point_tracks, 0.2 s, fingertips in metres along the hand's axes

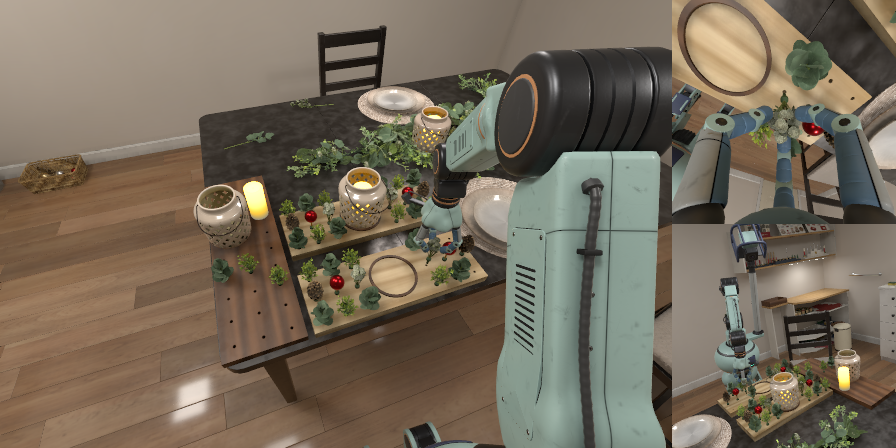R 251 53 783, 6 71 71, 92 -32 24, 31, tips 0 -23 147, 20 12 146, -21 12 146. Base. Head -18 48. Camera 736, 0 -67 -74
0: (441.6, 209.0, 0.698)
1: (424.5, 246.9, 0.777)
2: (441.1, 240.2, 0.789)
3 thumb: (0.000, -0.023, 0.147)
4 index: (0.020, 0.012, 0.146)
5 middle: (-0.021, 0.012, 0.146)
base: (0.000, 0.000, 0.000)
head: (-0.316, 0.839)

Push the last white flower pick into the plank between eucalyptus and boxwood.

0: (440.9, 210.8, 0.703)
1: (426.4, 247.4, 0.783)
2: (438.2, 242.6, 0.792)
3 thumb: (0.000, -0.013, 0.142)
4 index: (0.011, 0.006, 0.142)
5 middle: (-0.010, 0.004, 0.141)
